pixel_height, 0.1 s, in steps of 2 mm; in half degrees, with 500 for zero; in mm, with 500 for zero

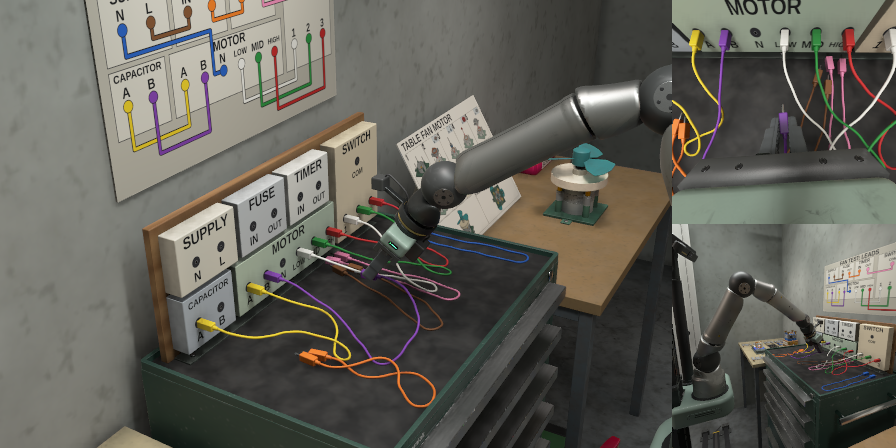R 43 707 1285, -52 82 25, 43 0 90, 12. Camera 1732, -1 43 90, 100 3 0

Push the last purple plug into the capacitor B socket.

R375258528500501500488
